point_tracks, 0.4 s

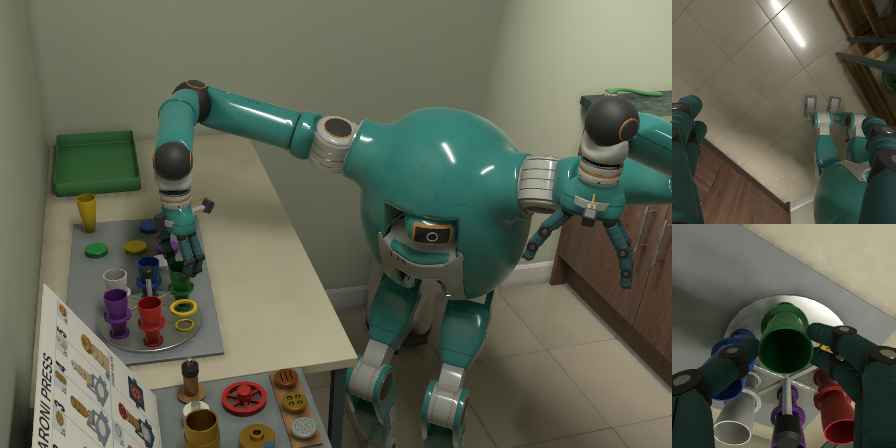R -313 86 1507, -5 87 49, 71 38 -59, 37, tips 0 -28 146, 12 27 146, -12 27 147. L 374 62 1162, -5 87 48, -91 -24 34, 126, tips 0 75 145, 12 -74 147, -12 -74 147. Base. Camera 1692, 5 -87 -49
0: (175.5, 213.7, 1.447)
1: (170.7, 260.2, 1.524)
2: (187.4, 271.9, 1.490)
3: (0.000, -0.028, 0.146)
4: (0.012, 0.027, 0.146)
5: (-0.012, 0.027, 0.147)
10: (593.3, 193.6, 1.104)
11: (529.7, 251.0, 1.187)
12: (625.9, 275.2, 1.137)
13: (0.000, 0.075, 0.145)
14: (0.012, -0.074, 0.147)
15: (-0.012, -0.074, 0.147)
base: (0.000, 0.000, 0.000)

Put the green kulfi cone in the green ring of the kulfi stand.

0: (175.8, 216.4, 1.451)
1: (173.1, 264.2, 1.522)
2: (185.4, 272.8, 1.497)
3: (0.000, -0.025, 0.146)
4: (0.012, 0.025, 0.146)
5: (-0.012, 0.025, 0.147)
10: (593.3, 193.5, 1.104)
11: (529.8, 250.9, 1.188)
12: (626.0, 275.1, 1.137)
